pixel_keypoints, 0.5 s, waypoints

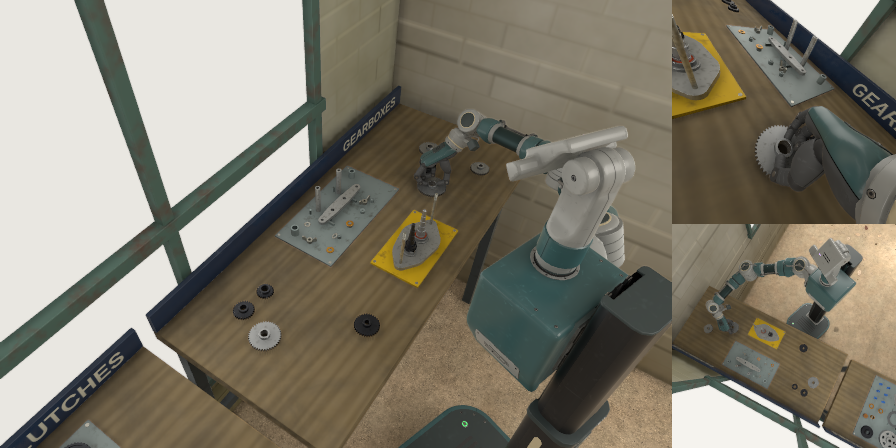R 289 -114 1595, 0 86 51, -100 0 0, 14, tips 18 26 107, 18 65 108, 7 44 65, -10 41 58, -21 41 52. Base. Camera 1091, 0 -68 -73

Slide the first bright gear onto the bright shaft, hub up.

R599368470599425472592425471t500510495i503487493m500501499r499503498l500500499 B500500500
